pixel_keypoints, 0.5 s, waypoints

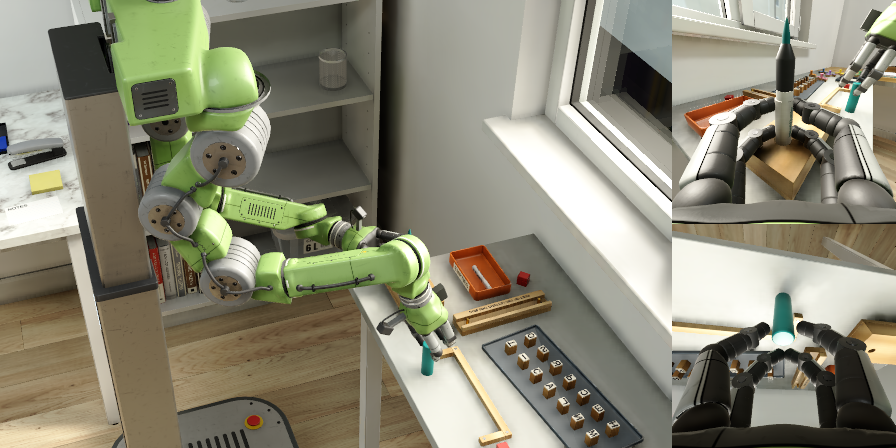R 190 225 1843, 30 64 70, -48 -54 69, 29, tips 18 -23 146, 18 22 147, -18 7 147, -18 -7 147. L 147 83 2032, 81 36 -46, -58 50 -64, 12, tips 19 14 145, 18 -14 146, -18 -14 146, -18 14 146. Base. Camera 1382, -1 -79 -61

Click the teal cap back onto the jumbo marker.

R584619500602681505595669495t500518493i500474489m500474485r500525485 L523526500567561502572553498t500471483i499542472m499541473r499459472 B500500500
